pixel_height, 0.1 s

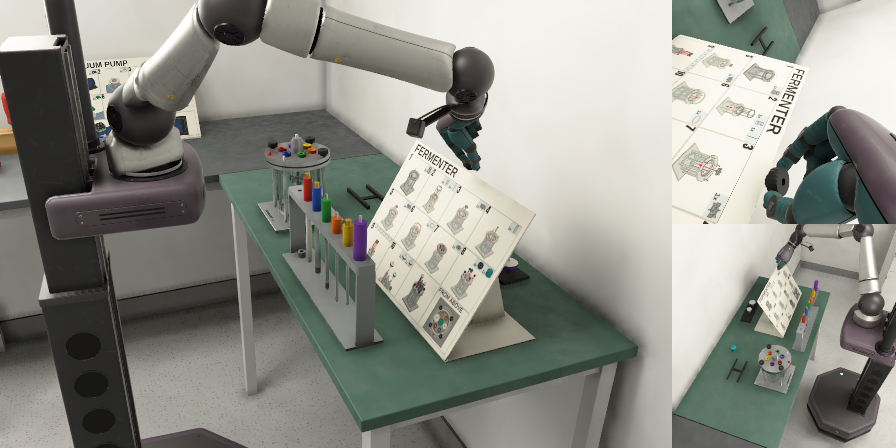R 240 399 1094, 47 87 18, -36 0 93, 10, tips 15 30 124, 15 65 125, 7 45 63, -10 42 56, -22 42 51. Base. Camera 711, 0 43 90, 100 0 0

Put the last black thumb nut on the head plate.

R435155301500487500490t501512497i502489496m500500500r500499501l500500500
